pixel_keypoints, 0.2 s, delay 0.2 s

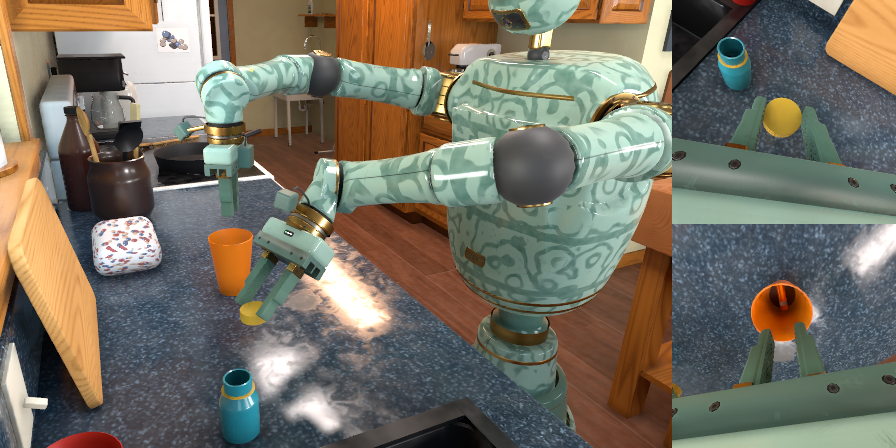R -192 -32 949, -1 93 37, 9 -37 92, 23. L -113 112 730, -54 81 -23, -71 -28 65, 39. Camera 489, 1 -93 -37

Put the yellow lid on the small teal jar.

R390376500391479500397467500 L461523445421641394434647435
